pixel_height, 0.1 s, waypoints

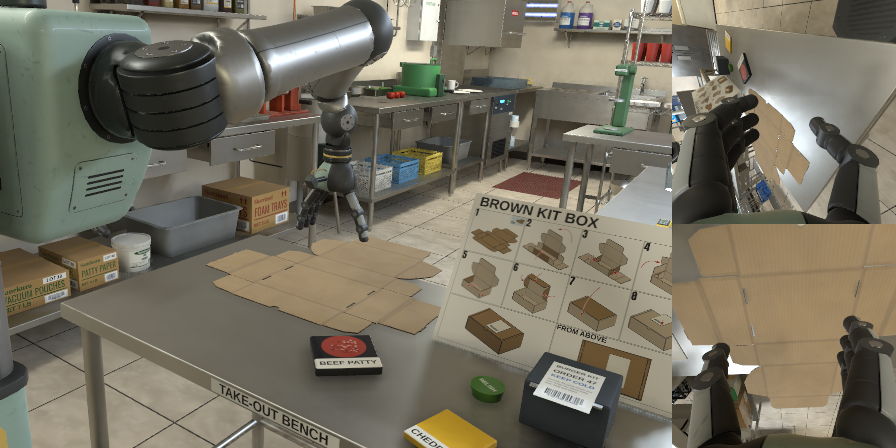R 13 396 1252, 0 100 1, -84 -1 54, 126, tips 0 -75 145, 23 74 147, 0 74 147, -23 74 147. L -445 378 1189, 69 62 -38, -54 79 29, 59, tips 0 40 145, 23 -37 146, 0 -37 147, -23 -37 147. Base. Camera 546, 1 30 96, 100 -5 0

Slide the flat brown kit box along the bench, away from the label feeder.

R330266055500500500500 L111218167501501499502t500501500i500499500m500499500r500499500 B500500500
